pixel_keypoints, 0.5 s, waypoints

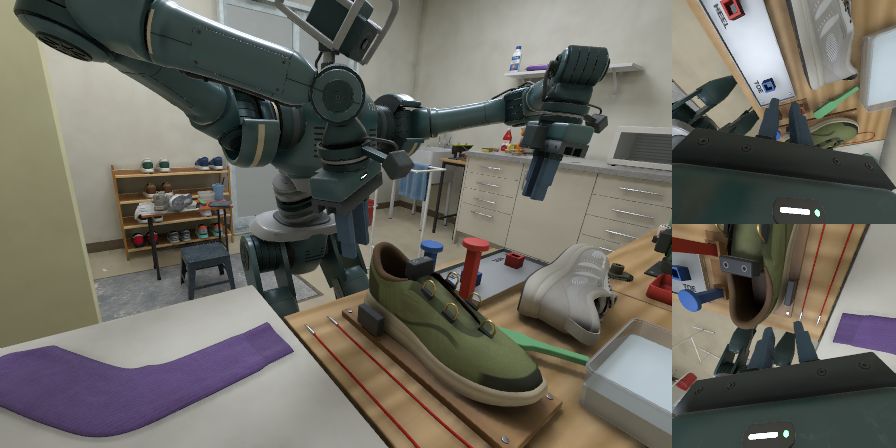R 29 28 473, 13 87 47, -54 46 -70, 28. L 364 -59 586, -14 93 33, 3 34 -94, 16. Base. Camera 1129, 5 -95 -31

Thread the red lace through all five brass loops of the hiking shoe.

R467488506500578497476604519 L715349354684465360666453362 B500500500
